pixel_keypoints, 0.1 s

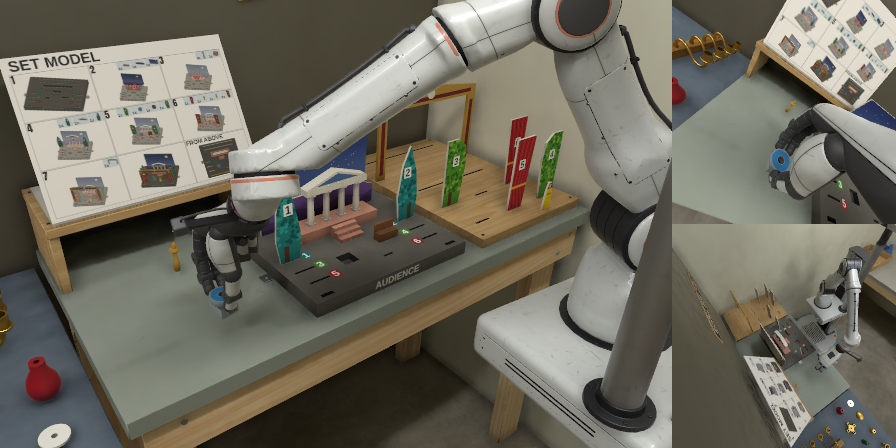R -187 111 942, -3 88 47, -53 -42 74, 37, tips 22 36 177, 34 95 178, 9 95 178, -14 59 81, -31 59 73. Base. Camera 1436, 1 -88 -48

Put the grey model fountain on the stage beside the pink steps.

R420495513429598519418580507t501519496i499491498m500492497r499502499l501500500 B500500500
